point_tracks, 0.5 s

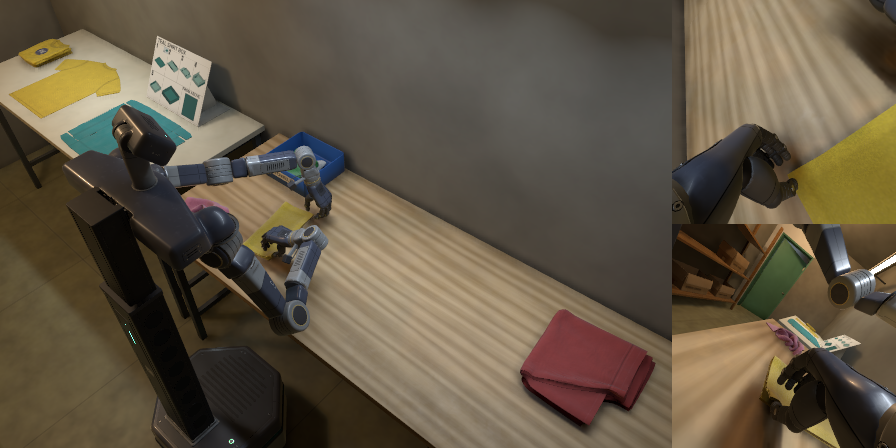R -226 93 2037, -30 51 81, -79 -61 9, 25, tips 15 27 124, 21 67 125, 4 67 126, -13 68 122, -27 70 109. L -86 -44 2165, -29 51 81, -79 -61 10, 27, tips 15 -26 124, 21 -68 126, 4 -68 125, -13 -68 122, -27 -70 110. Base. Camera 2305, -6 -72 -69
0: (277.7, 232.7, 1.940)
1: (275.3, 253.7, 2.035)
2: (265.2, 245.8, 2.039)
3: (0.015, 0.027, 0.124)
4: (0.021, 0.067, 0.125)
5: (0.004, 0.067, 0.126)
6: (-0.013, 0.068, 0.122)
7: (-0.027, 0.070, 0.109)
10: (320.6, 193.1, 2.068)
11: (306.9, 207.2, 2.167)
12: (316.8, 214.8, 2.162)
13: (0.015, -0.026, 0.124)
14: (0.021, -0.068, 0.126)
15: (0.004, -0.068, 0.125)
16: (-0.013, -0.068, 0.122)
17: (-0.027, -0.070, 0.110)
base: (0.000, 0.000, 0.000)

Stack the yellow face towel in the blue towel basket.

0: (276.3, 224.4, 1.914)
1: (277.5, 248.1, 2.004)
2: (267.0, 240.8, 2.013)
4: (0.021, 0.068, 0.126)
6: (-0.013, 0.067, 0.122)
7: (-0.028, 0.069, 0.109)
10: (318.5, 184.5, 2.044)
11: (307.6, 201.8, 2.143)
12: (317.9, 208.6, 2.134)
13: (0.015, -0.025, 0.124)
14: (0.021, -0.068, 0.125)
17: (-0.028, -0.069, 0.110)
